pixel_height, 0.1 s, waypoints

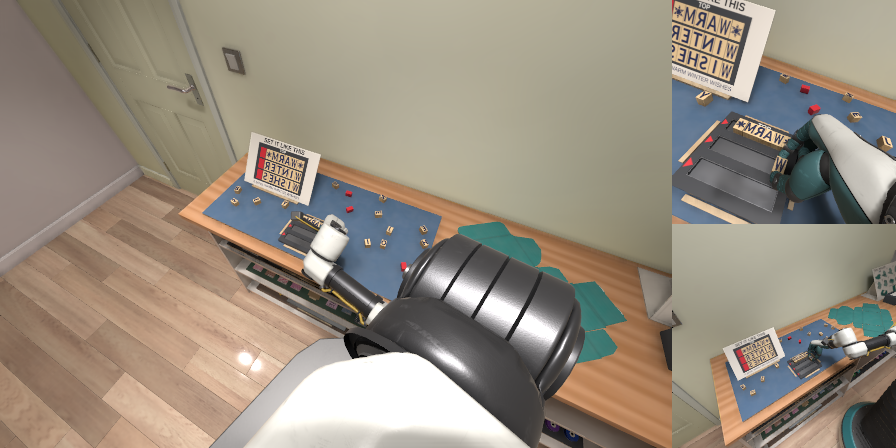R -47 691 484, -36 91 19, 45 -1 89, 9, tips 15 30 124, 15 63 126, 6 45 62, -10 43 56, -22 42 51. Base. Head -47 52. Camera 726, 0 79 61, 100 0 0

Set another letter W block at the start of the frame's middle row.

R320235037500501500491t501500500i500499500m500500501r500500500l501499501 B500500501 E502500
